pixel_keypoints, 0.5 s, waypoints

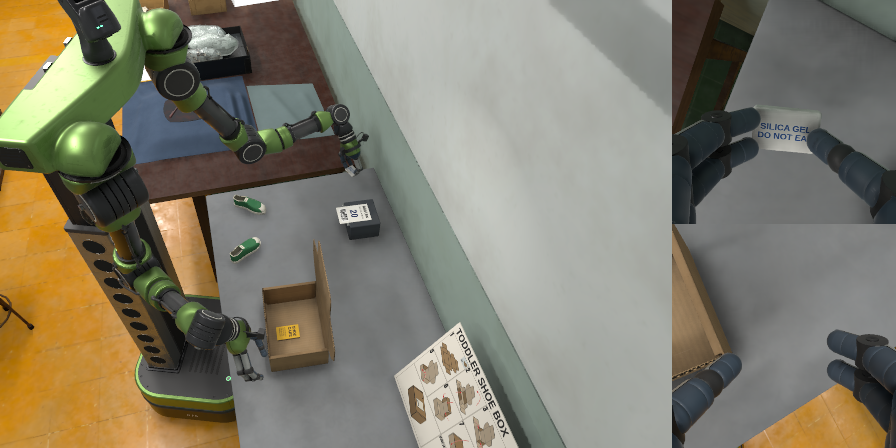R -205 374 1353, 40 76 51, -14 60 -79, 60, tips 0 -39 146, 12 38 146, -12 38 146. L 61 -216 1945, 8 55 83, 57 66 -49, 32, tips 0 25 144, 12 -25 146, -12 -25 146. Base. Camera 1444, 3 -64 -77

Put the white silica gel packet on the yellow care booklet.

R401663500427687502419727498t500500500i500500500m500501500 L485424431492461435487451433t500494499i500507498m500505499 B500500500
